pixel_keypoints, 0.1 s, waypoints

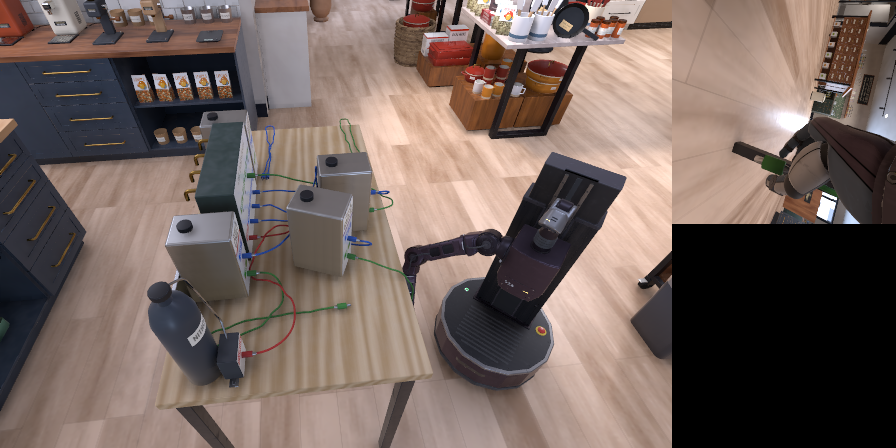R 287 592 1628, -60 80 3, 70 54 -47, 15, tips 13 20 105, 13 59 105, 6 37 62, -8 34 56, -18 33 50. Base. Camera 1830, 0 -70 -71

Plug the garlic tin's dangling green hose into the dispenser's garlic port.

R579665499559691501567702497t500499500i500500501m500500499r500500500l500500500 B500500500
